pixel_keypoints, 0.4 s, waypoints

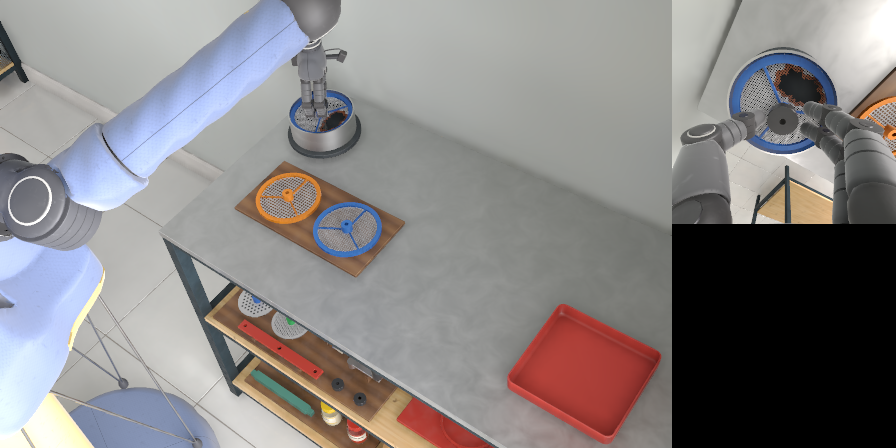R -41 -308 2060, 12 64 76, -13 77 -63, 48, tips 0 -36 176, 15 34 178, -15 34 178. Base. Camera 1458, -12 -65 -75

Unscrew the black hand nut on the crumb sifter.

R476261500495307496471329505t500500500i500500500m500500500 B500500500
